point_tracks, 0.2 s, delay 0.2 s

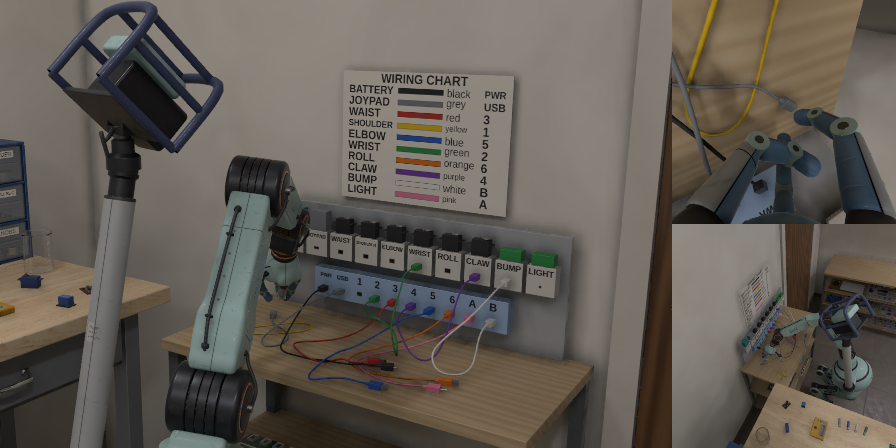R -138 180 1923, -14 74 65, -20 -67 72, 31, tips 0 28 102, 19 11 146, -18 10 146. Base. Camera 652, 1 -98 -22
0: (281.8, 262.6, 1.845)
1: (278.7, 306.6, 1.905)
2: (275.6, 290.7, 1.942)
3: (0.000, 0.028, 0.102)
4: (0.019, 0.011, 0.146)
5: (-0.018, 0.010, 0.146)
base: (0.000, 0.000, 0.000)

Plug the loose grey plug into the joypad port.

0: (272.4, 272.6, 1.854)
1: (272.8, 316.3, 1.914)
2: (273.1, 300.4, 1.952)
